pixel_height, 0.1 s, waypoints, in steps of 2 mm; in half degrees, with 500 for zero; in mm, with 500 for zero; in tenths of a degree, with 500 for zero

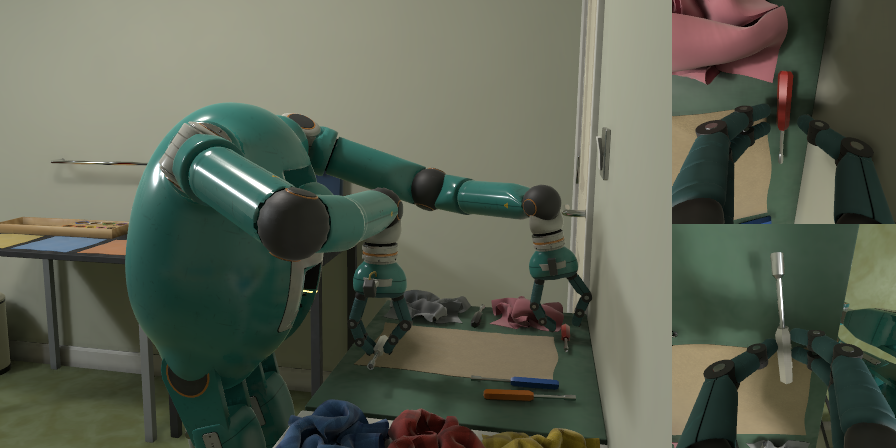R 72 425 1220, -1 100 -1, -97 0 24, 13, tips 0 -15 145, 12 14 146, -12 15 146. L 441 440 1397, 21 98 -5, 94 -21 -27, 29, tips 0 24 145, 12 -23 147, -12 -23 147. Base. Camera 1299, 0 17 98, 100 1 0

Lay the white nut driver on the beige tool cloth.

R397336439500499500488t500512495i500491497m500491497 L562319429500500500499t500500500i500499500m500499500
